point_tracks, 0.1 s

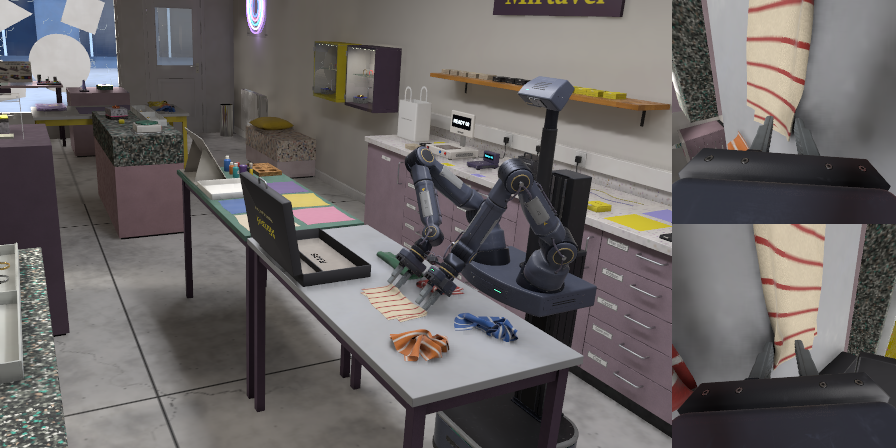R 210 213 2326, -63 77 -6, -64 -56 -52, 30. L 291 267 2165, -63 77 -6, 64 56 52, 30. Base. Camera 1774, 4 -95 -30
0: (414.3, 256.4, 2.334)
1: (397.6, 285.8, 2.339)
2: (389.3, 278.6, 2.313)
10: (443.9, 274.6, 2.173)
11: (426.0, 306.3, 2.178)
12: (417.4, 298.8, 2.152)
base: (0.000, 0.000, 0.000)

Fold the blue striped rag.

0: (414.4, 255.0, 2.332)
1: (398.2, 284.7, 2.339)
2: (389.7, 277.7, 2.313)
10: (444.1, 273.2, 2.171)
11: (426.7, 305.1, 2.177)
12: (417.9, 297.8, 2.152)
